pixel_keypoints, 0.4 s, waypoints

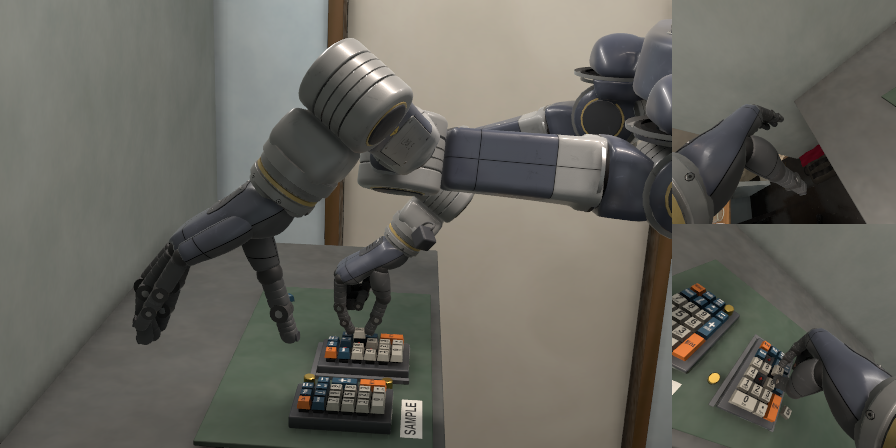R 35 151 1336, -2 95 30, -100 -5 8, 4, tips 15 33 124, 16 60 125, 7 44 72, -9 40 64, -21 40 58. L -99 88 786, -2 95 30, 99 5 -11, 96, tips 15 12 123, 21 -106 124, 4 -106 125, -13 -107 122, -28 -104 102. Base. Camera 607, 2 -95 -30

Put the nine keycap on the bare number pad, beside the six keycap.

R524541503528656502515654502t500502500i500499500m500500500r500500500l500500500 L383451500451656500322643500 B500500500
